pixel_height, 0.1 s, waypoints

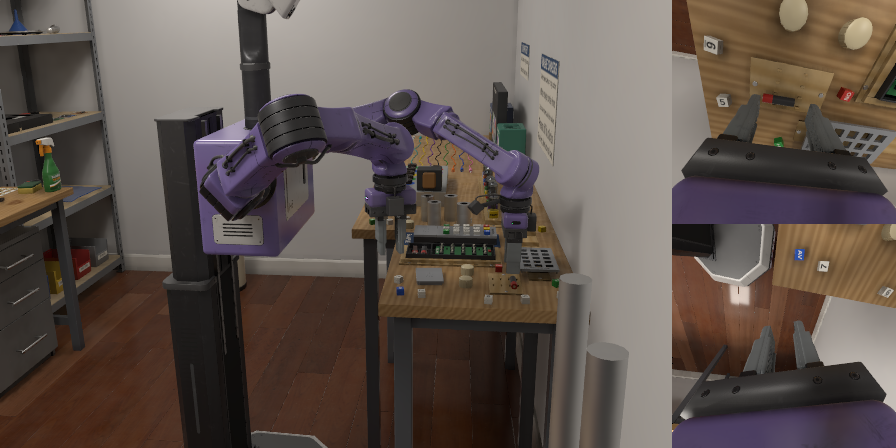R 97 448 1323, 0 100 0, 98 0 19, 28. L 377 533 1439, -1 100 0, 17 0 99, 62. Base. Camera 589, -1 29 96, 100 3 0

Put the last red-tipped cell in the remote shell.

R390246141500500500501 L514268045499501499500 B500500501
